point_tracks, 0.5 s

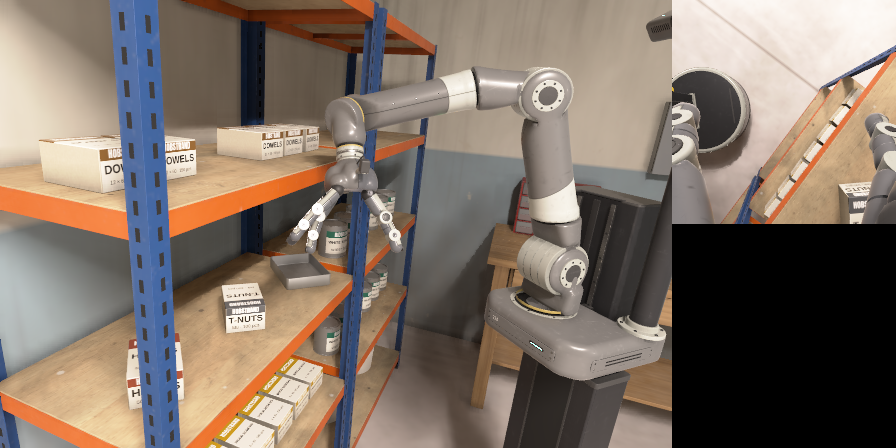R 37 39 894, 3 98 -18, -98 0 -21, 152, tips 0 -93 176, 30 125 157, 0 90 178, -30 125 157. Camera 592, 6 -96 -29
0: (350.4, 185.7, 0.916)
1: (392.3, 241.6, 0.912)
2: (311.5, 242.0, 0.876)
3: (0.000, -0.093, 0.176)
4: (0.030, 0.125, 0.157)
5: (0.000, 0.090, 0.178)
6: (-0.030, 0.125, 0.157)

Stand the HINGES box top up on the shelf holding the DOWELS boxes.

0: (348.7, 207.5, 0.929)
1: (390.0, 262.7, 0.926)
2: (310.4, 263.9, 0.890)
3: (0.000, -0.092, 0.176)
